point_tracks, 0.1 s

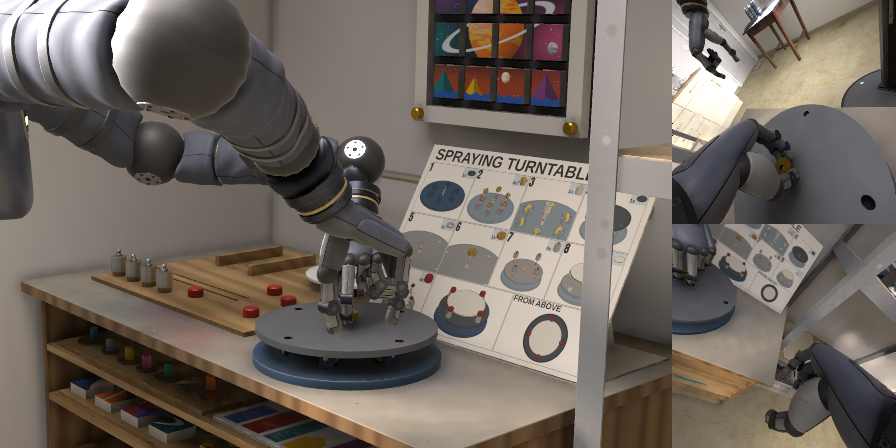R 30 98 1151, -1 98 18, 87 -8 48, 36, tips 15 12 124, 15 81 125, 6 44 74, -10 40 66, -21 39 59. L 9 120 1492, -2 99 17, 7 -17 98, 15, tips 21 -32 123, 24 -60 125, 6 -66 125, -10 -43 56, -22 -42 51. Base. Camera 461, 1 -98 -18
0: (364.7, 203.5, 1.129)
1: (339.9, 318.8, 1.138)
2: (385.4, 312.4, 1.165)
3: (0.015, 0.012, 0.124)
4: (0.015, 0.081, 0.125)
5: (0.006, 0.044, 0.074)
6: (-0.010, 0.040, 0.066)
7: (-0.021, 0.039, 0.059)
10: (342.7, 224.1, 1.472)
11: (342.1, 307.2, 1.510)
12: (340.4, 313.6, 1.475)
13: (0.021, -0.032, 0.123)
14: (0.024, -0.060, 0.125)
15: (0.006, -0.066, 0.125)
16: (-0.010, -0.043, 0.056)
17: (-0.022, -0.042, 0.051)
base: (0.000, 0.000, 0.000)

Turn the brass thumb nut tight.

0: (365.8, 204.2, 1.129)
1: (340.8, 319.4, 1.138)
2: (386.4, 313.0, 1.165)
3: (0.014, 0.012, 0.124)
4: (0.015, 0.082, 0.125)
7: (-0.021, 0.039, 0.060)
10: (344.0, 224.3, 1.472)
11: (343.1, 308.7, 1.502)
12: (342.1, 312.5, 1.482)
13: (0.014, -0.040, 0.121)
14: (0.024, -0.059, 0.124)
15: (0.006, -0.060, 0.123)
17: (-0.021, -0.041, 0.051)
